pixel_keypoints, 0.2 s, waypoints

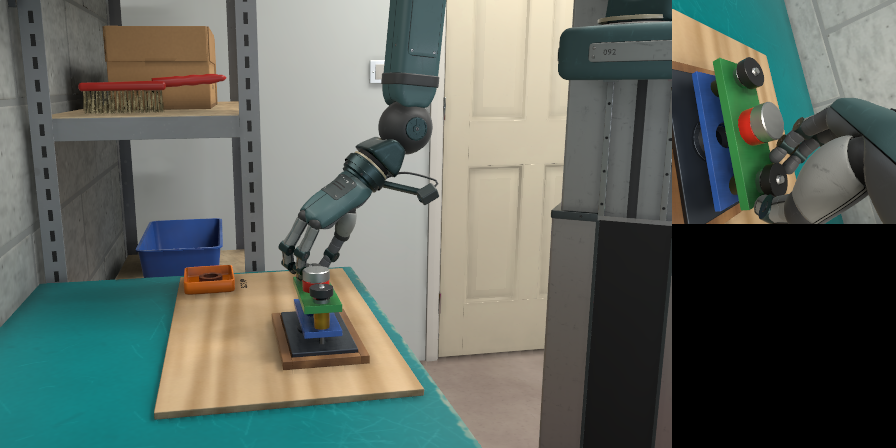R -34 59 938, -28 87 40, -73 8 -68, 32, tips 14 23 124, 24 70 126, 6 70 125. Base. Camera 350, -1 -98 -21

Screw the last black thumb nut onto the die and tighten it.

R499448500486559497463563503t501504500i500494500m500496500 B500500500
